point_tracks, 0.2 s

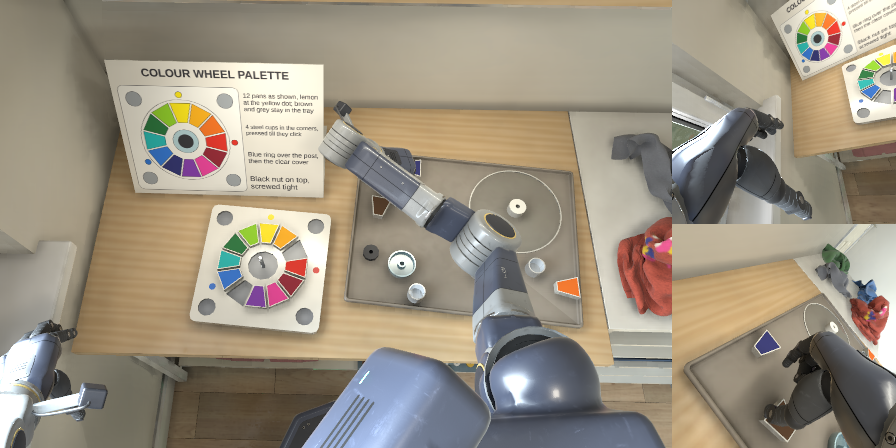R 117 -95 1174, 0 42 91, 97 -24 11, 36, tips 15 11 125, 15 82 126, 6 44 74, -10 40 66, -22 39 59. L -375 211 778, 1 41 91, 33 86 -39, 96, tips 15 12 123, 21 -106 124, 4 -106 125, -13 -107 122, -28 -104 102. Base. Camera 1847, 0 -41 -91
0: (395.2, 148.5, 1.065)
1: (377.1, 181.8, 1.171)
2: (402.2, 175.8, 1.177)
3: (0.015, 0.011, 0.125)
4: (0.015, 0.082, 0.126)
5: (0.006, 0.044, 0.074)
6: (-0.010, 0.040, 0.066)
7: (-0.022, 0.039, 0.059)
10: (27.7, 355.0, 0.669)
11: (77.0, 412.0, 0.756)
12: (65.8, 333.2, 0.801)
13: (0.015, 0.012, 0.123)
14: (0.021, -0.106, 0.124)
15: (0.004, -0.106, 0.125)
16: (-0.013, -0.107, 0.122)
17: (-0.028, -0.104, 0.102)
base: (0.000, 0.000, 0.000)

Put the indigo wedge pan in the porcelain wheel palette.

0: (410.2, 136.3, 1.086)
1: (390.6, 167.1, 1.195)
2: (416.3, 166.4, 1.196)
6: (-0.010, 0.040, 0.065)
7: (-0.021, 0.039, 0.059)
10: (27.8, 355.0, 0.669)
11: (77.1, 412.0, 0.756)
12: (65.8, 333.2, 0.801)
